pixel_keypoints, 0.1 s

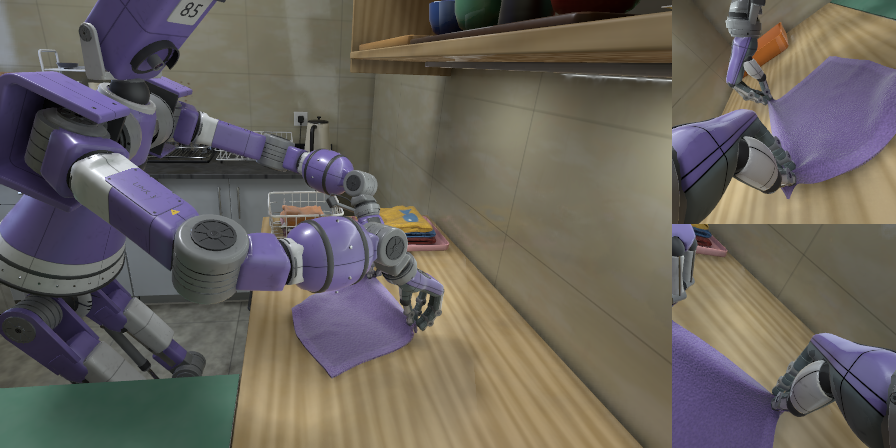R 163 194 802, -3 92 39, 92 -13 37, 0, tips 16 38 125, 22 52 126, 5 51 126, -13 47 121. L 87 119 972, -2 92 38, -40 -36 84, 0, tips 16 -39 125, 22 -53 126, 5 -52 126, -13 -47 122. Base. Camera 528, 4 -92 -38

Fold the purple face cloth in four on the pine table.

R582557496571635497579633497t505545474i497474486m500487493r500500500 L535499499532563499535568499t505458475i497528486m500513492r500500500 B500500500
